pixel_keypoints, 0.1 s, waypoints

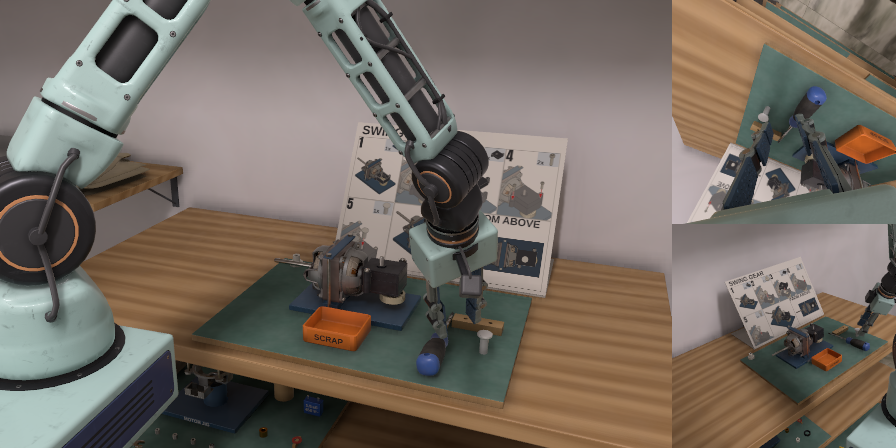R 172 131 943, 16 69 71, -91 38 -17, 41. Base. Camera 533, 0 -94 -34

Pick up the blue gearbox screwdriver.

R596589465626640474583647496 B500500500
